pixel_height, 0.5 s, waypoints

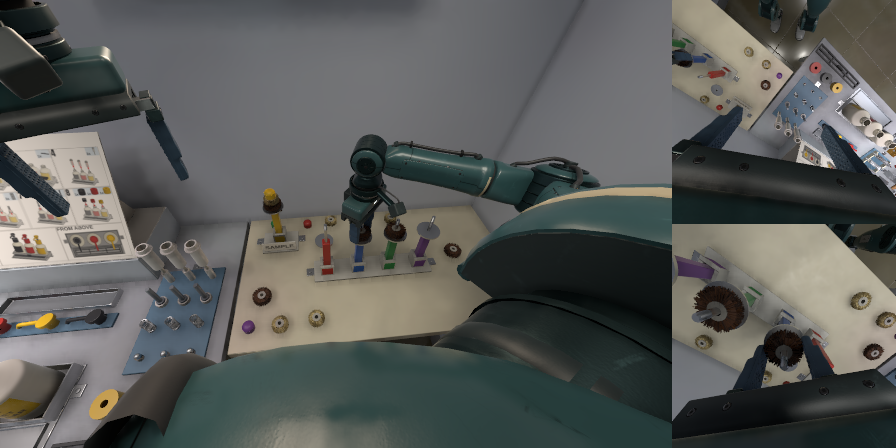R 62 456 400, 0 100 0, -59 0 -81, 49. L -242 173 223, 0 100 0, -85 0 -52, 110. Base. Head -31 47. Camera 622, 0 73 68, 100 0 0

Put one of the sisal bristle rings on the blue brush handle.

R360230167500500501514 L121183448 B500500500
